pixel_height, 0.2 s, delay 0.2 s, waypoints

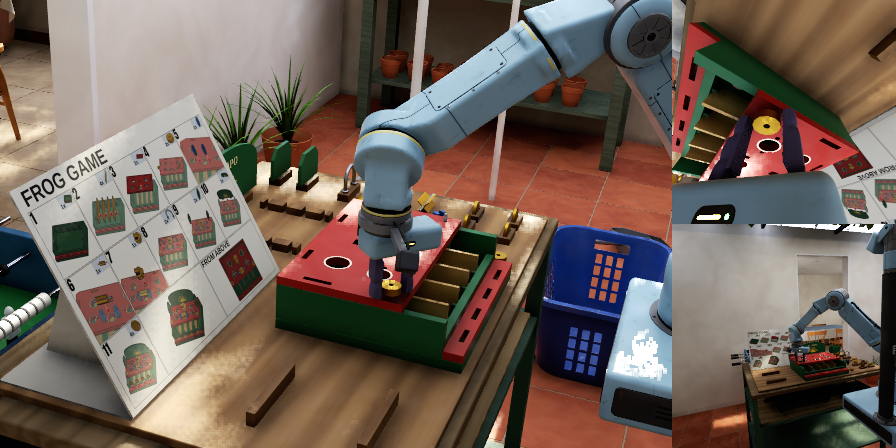R 89 619 1149, -1 100 0, -89 -1 -46, 36. Camera 730, 2 42 91, 100 -5 0

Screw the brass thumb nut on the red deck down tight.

R388290111501391500500
